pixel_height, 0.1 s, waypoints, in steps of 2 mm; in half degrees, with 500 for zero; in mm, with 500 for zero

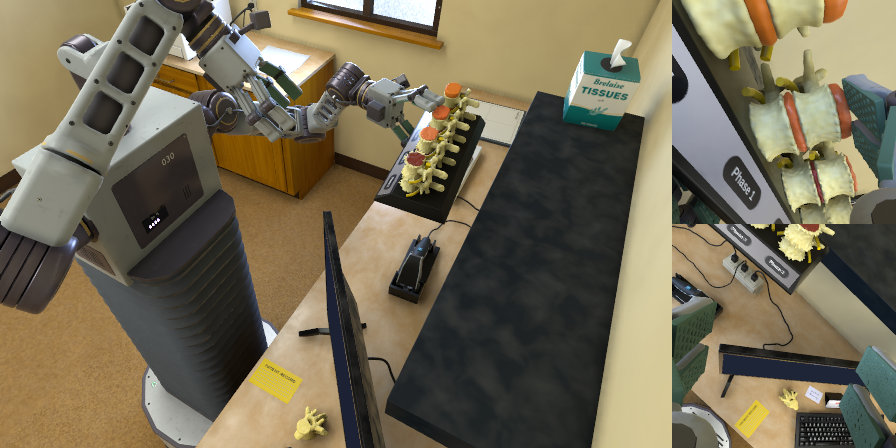R -85 404 628, 64 76 -10, -3 -11 -99, 97. L 188 527 772, 73 1 -69, 2 -100 0, 87. Camera 1957, -1 73 68, 100 1 0

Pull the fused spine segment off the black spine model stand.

R307102780505517503498 L418115715500499499496
